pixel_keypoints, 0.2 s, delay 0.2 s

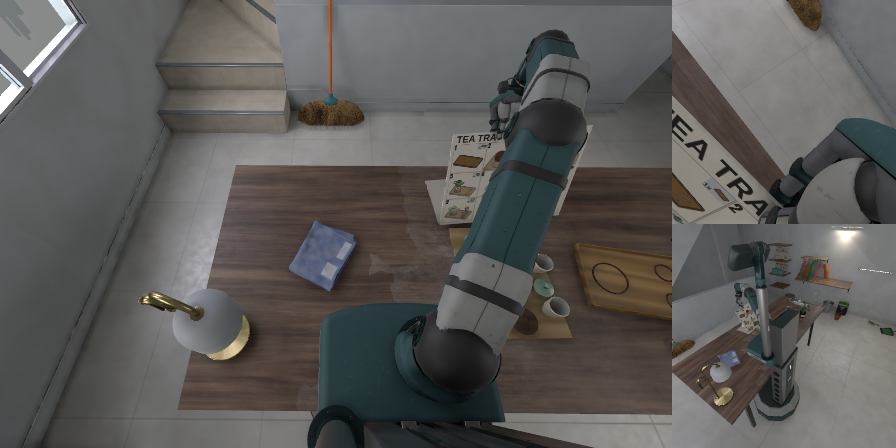R 471 -261 832, 14 85 51, -7 -51 86, 0, tips 15 40 125, 21 53 126, 4 54 125. Base. Head 0 60. Camera 848, 0 -50 -87

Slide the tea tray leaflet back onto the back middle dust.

R660298501656366501653363501t503528487i498480491m500492496 B500500500
